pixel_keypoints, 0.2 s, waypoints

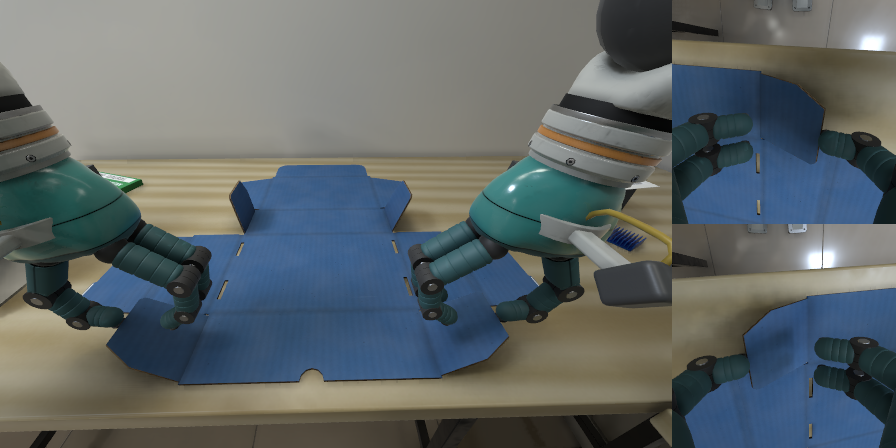R 124 84 245, -17 81 56, -98 -14 -11, 46, tips 0 -34 131, 12 29 130, -12 29 130. L -168 86 240, 17 81 56, -99 15 7, 47, tips 0 34 130, 12 -30 130, -12 -30 130. Base. Head 0 34. Camera 1047, 0 -82 -57

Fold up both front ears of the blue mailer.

R703451473649627478594618480t500512496i500500500m500500500 L223457475297637481353626481t500487496i500500500m500500500 B500500500 E501500
